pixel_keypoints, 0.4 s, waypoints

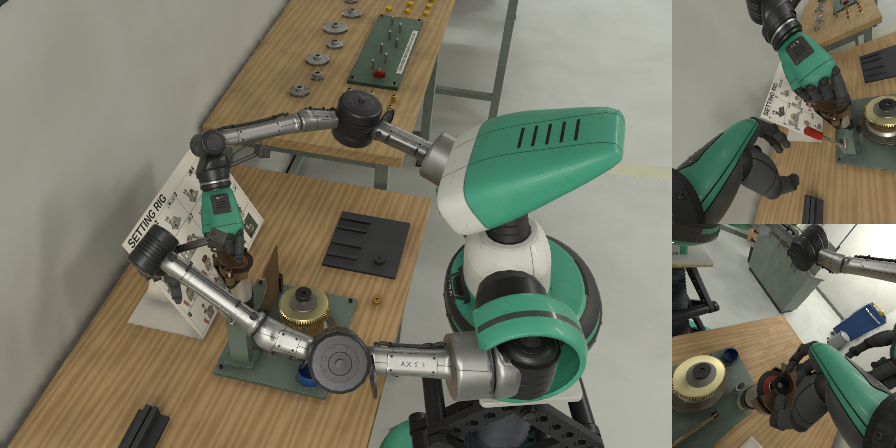R -197 56 1441, 3 73 68, 26 65 -71, 22, tips 16 21 107, 17 73 108, 6 45 63, -10 43 56, -22 41 51. L -293 113 1320, 4 73 68, 33 63 -70, 40, tips 15 -20 125, 24 -74 126, 7 -75 125, -10 -40 66, -21 -39 60. Base. Camera 1321, 1 -74 -67

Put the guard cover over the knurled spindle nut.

R394481507400541503402554510t500509497i501492497m500500500r500500500l500500500 L326520500t500500500m500500500r500500500l500500500 B500500500
